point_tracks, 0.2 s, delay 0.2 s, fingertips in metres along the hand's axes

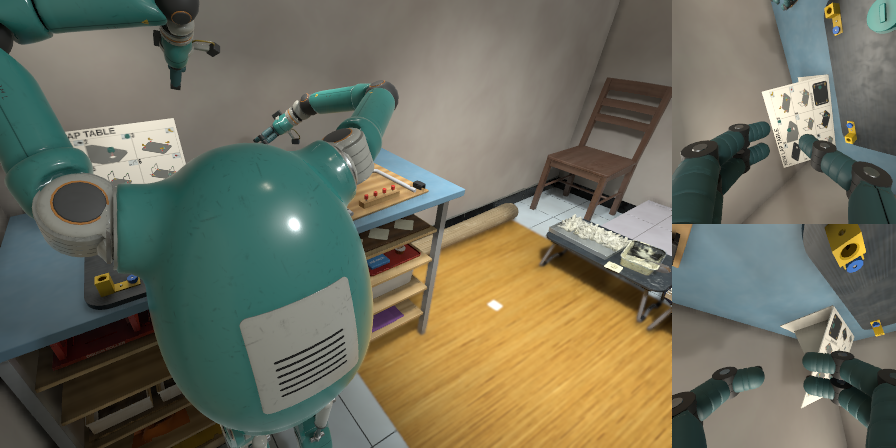R -274 -290 1274, -81 45 37, -13 48 -87, 32, tips 0 -25 129, 12 23 131, -12 24 131. L -369 -346 830, -40 17 90, 3 98 -17, 27, tips 0 23 145, 12 -21 147, -12 -21 147. Base. Camera 1466, -1 -84 -54
0: (283.4, 122.5, 1.230)
1: (260.2, 139.3, 1.297)
2: (255.5, 143.4, 1.252)
3 thumb: (0.000, -0.025, 0.129)
4 index: (0.012, 0.023, 0.131)
5 middle: (-0.012, 0.024, 0.131)
10: (175.8, 40.8, 0.722)
11: (175.2, 82.6, 0.826)
12: (176.1, 64.1, 0.834)
13 thumb: (0.000, 0.023, 0.145)
14 index: (0.012, -0.021, 0.147)
15 middle: (-0.012, -0.021, 0.147)
base: (0.000, 0.000, 0.000)

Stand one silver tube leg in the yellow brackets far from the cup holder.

0: (307.0, 116.1, 1.225)
1: (288.4, 139.8, 1.301)
2: (289.2, 146.8, 1.262)
4 index: (0.012, 0.024, 0.131)
10: (175.9, 40.9, 0.722)
11: (175.2, 82.7, 0.826)
12: (176.1, 64.1, 0.834)
